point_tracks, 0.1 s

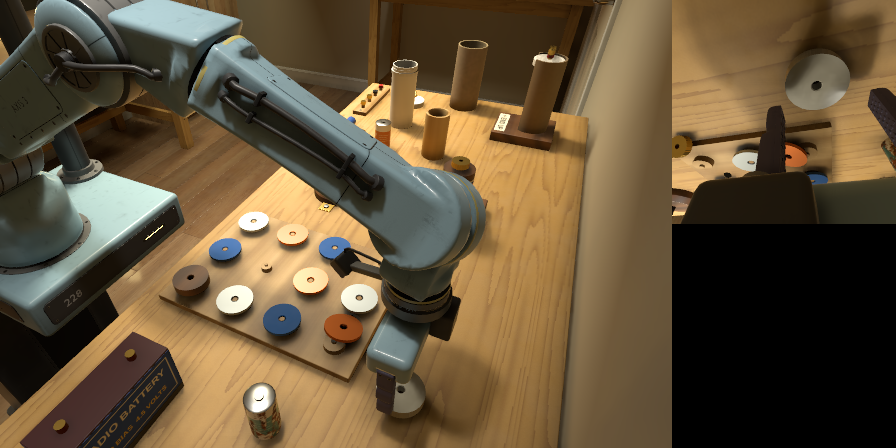R 83 144 498, 3 77 64, -45 58 -68, 65. Camera 473, -2 -78 -63
0: (417.0, 275.8, 0.422)
1: (419.0, 321.5, 0.527)
2: (394.0, 379.1, 0.469)

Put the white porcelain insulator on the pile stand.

0: (422.1, 280.8, 0.422)
1: (423.6, 325.6, 0.527)
2: (399.1, 383.8, 0.469)
